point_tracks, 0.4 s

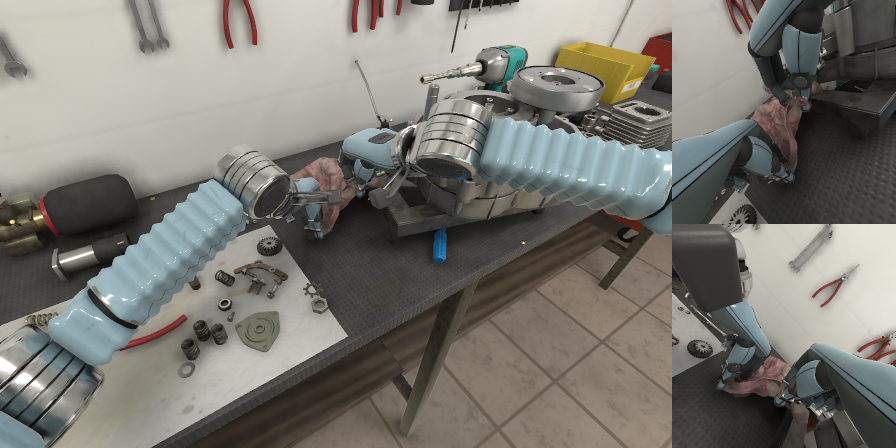R 39 -64 605, 7 64 76, -56 -61 56, 0, tips 17 83 125, 18 95 128, 6 70 80, -10 65 58, -22 62 51. L -33 11 639, 21 83 52, -8 55 -83, 0, tips 17 -81 126, 18 -96 128, 6 -65 80, -11 -154 122, -21 -61 53. Head -19 41. Camera 1356, 0 -75 -66
0: (355.4, 128.5, 0.513)
1: (360.4, 189.9, 0.599)
2: (353.6, 183.6, 0.611)
3: (0.017, 0.083, 0.125)
4: (0.018, 0.095, 0.128)
5: (0.006, 0.070, 0.080)
6: (-0.010, 0.065, 0.058)
7: (-0.022, 0.062, 0.051)
10: (300.4, 170.4, 0.576)
11: (316.7, 232.1, 0.631)
12: (318.1, 226.0, 0.647)
13: (0.017, -0.081, 0.126)
14: (0.018, -0.096, 0.128)
15: (0.006, -0.065, 0.080)
16: (-0.011, -0.154, 0.122)
17: (-0.021, -0.061, 0.053)
head: (-0.325, 0.721)

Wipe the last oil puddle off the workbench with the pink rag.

0: (355.4, 128.3, 0.513)
1: (360.4, 189.9, 0.599)
2: (353.6, 183.6, 0.610)
3: (0.018, 0.102, 0.117)
4: (0.023, 0.070, 0.118)
5: (0.008, 0.069, 0.077)
7: (-0.021, 0.062, 0.051)
10: (300.5, 171.2, 0.577)
11: (316.8, 232.9, 0.631)
12: (318.1, 226.8, 0.648)
13: (0.019, -0.102, 0.116)
14: (0.022, -0.073, 0.119)
15: (0.006, -0.064, 0.073)
16: (-0.011, -0.153, 0.122)
